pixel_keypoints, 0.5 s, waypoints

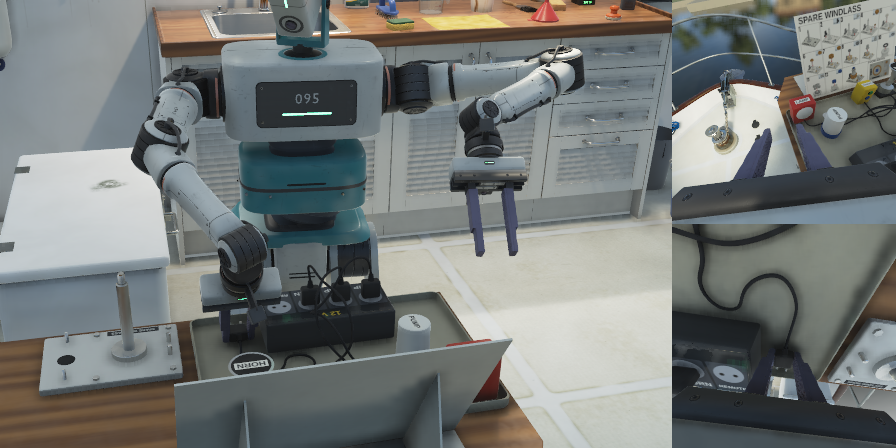R -174 193 1525, -12 60 79, -97 9 -22, 33. L 274 41 1465, 4 91 -41, -100 1 -6, 46. Base. Camera 860, 1 -90 -43

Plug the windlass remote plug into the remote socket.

R404597499407653495396655500 L650441500 B500500500
